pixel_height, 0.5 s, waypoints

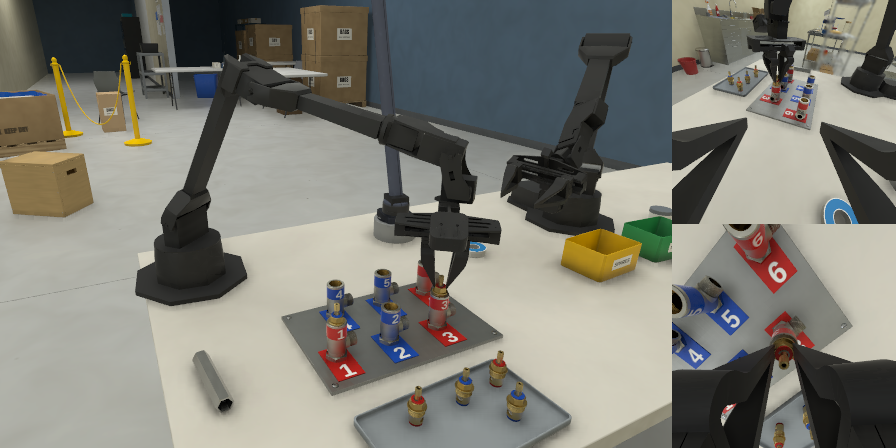R 165 351 633, 0 100 0, 98 0 -22, 16. L 349 281 826, -70 37 -60, -67 -6 74, 66. Camera 440, 0 37 93, 100 0 0

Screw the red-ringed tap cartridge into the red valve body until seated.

R440281089500625500495 L520198159500500500500
